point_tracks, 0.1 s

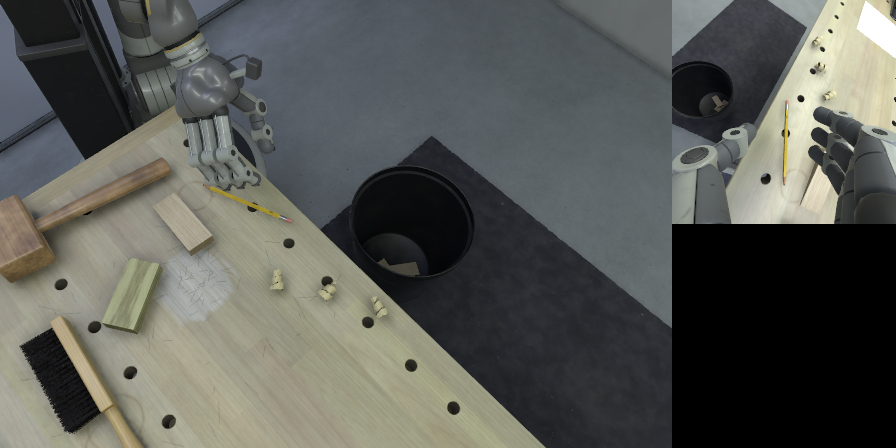R -140 -106 840, 39 75 53, -36 65 -66, 75, tips 0 -50 176, 30 47 178, 0 48 178, -30 48 178. Camera 1664, 7 -46 -89
0: (211.4, 92.5, 0.777)
1: (262.6, 141.8, 0.872)
2: (235.2, 175.0, 0.809)
3: (0.000, -0.050, 0.176)
4: (0.030, 0.047, 0.178)
5: (0.000, 0.048, 0.178)
6: (-0.030, 0.048, 0.178)

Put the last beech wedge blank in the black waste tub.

0: (180.5, 107.6, 0.755)
1: (234.4, 160.7, 0.847)
2: (197.9, 193.3, 0.786)
